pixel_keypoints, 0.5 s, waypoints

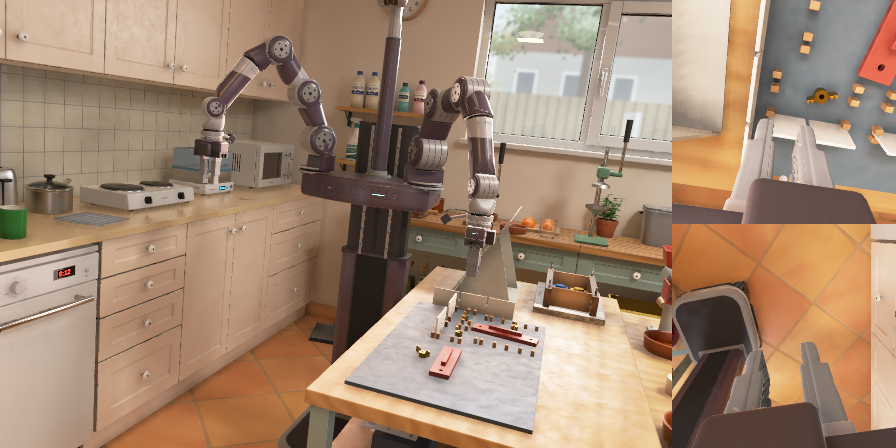R -398 -139 1824, -10 98 17, -93 -15 35, 27. L 361 124 1536, -8 98 17, -37 13 -92, 18. Base. Camera 486, 10 -98 -18

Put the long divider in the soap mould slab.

R376375500380434500367431500 L615512539608578540610573539
